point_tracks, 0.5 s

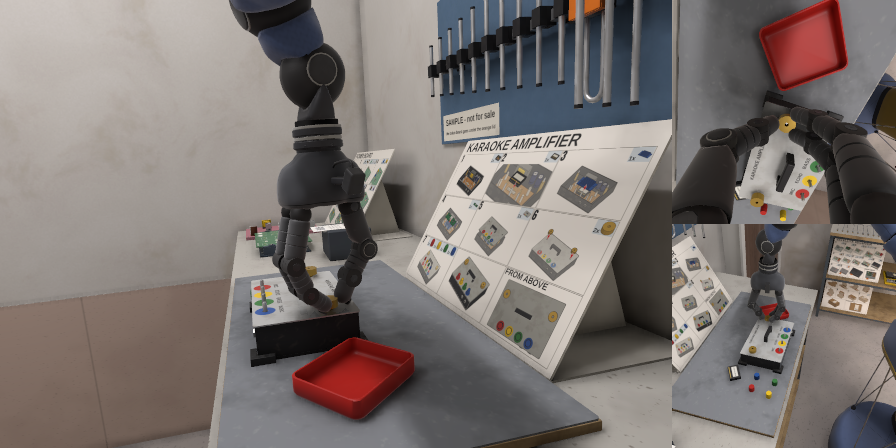R -7 85 531, 8 98 16, -89 14 -44, 13, tips 0 -18 177, 15 17 178, -15 17 178. Base. Camera 252, -7 -98 -16
0: (321.5, 196.1, 0.511)
1: (340.4, 286.7, 0.538)
2: (317.7, 292.1, 0.524)
3: (0.000, -0.018, 0.177)
4: (0.015, 0.017, 0.178)
5: (-0.015, 0.017, 0.178)
base: (0.000, 0.000, 0.000)

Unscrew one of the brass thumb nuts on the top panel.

0: (319.8, 196.3, 0.514)
1: (328.7, 286.6, 0.543)
2: (325.8, 291.8, 0.524)
3: (0.000, -0.009, 0.174)
4: (0.015, 0.011, 0.176)
5: (-0.015, 0.011, 0.176)
